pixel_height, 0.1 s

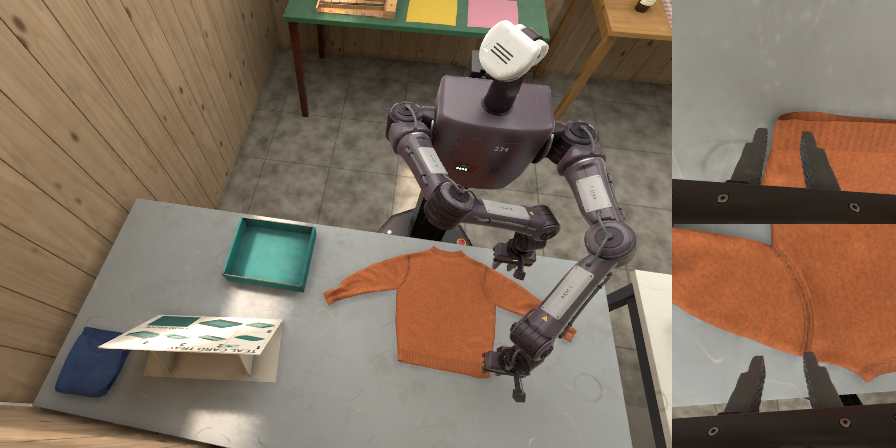R 516 1149 452, 0 100 0, -99 0 17, 35. L 433 1191 136, -7 100 -5, -98 -6 17, 31. Base. Camera 1231, -2 88 47, 100 3 0

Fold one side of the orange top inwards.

R498268054500500500500 L489370028500500500500 B500500500
